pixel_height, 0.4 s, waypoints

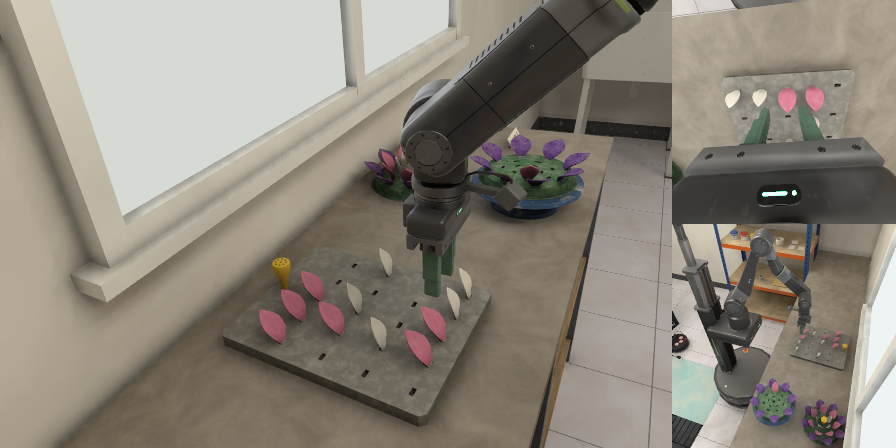R 105 422 569, 1 100 1, -50 1 -87, 41. Base. Camera 547, -4 50 87, 100 8 0

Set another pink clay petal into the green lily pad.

R435296095500504501500 B500500500
